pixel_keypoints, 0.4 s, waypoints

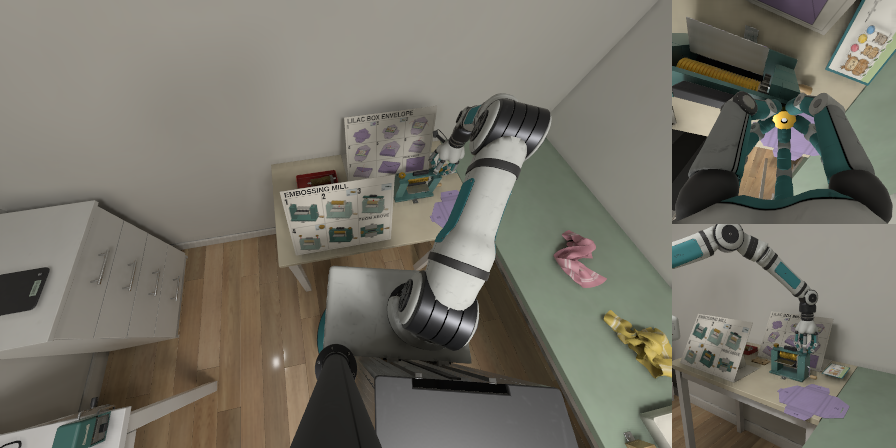R 453 -240 981, 0 44 90, 91 37 -18, 21, tips 0 -18 145, 17 -6 145, 10 15 145, -10 15 145, -16 -6 145. Base. Camera 921, 0 -44 -90

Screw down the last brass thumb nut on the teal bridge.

R614387499600414501603420498t500521487i474509482m484477481r516476480l526510481 B500500500
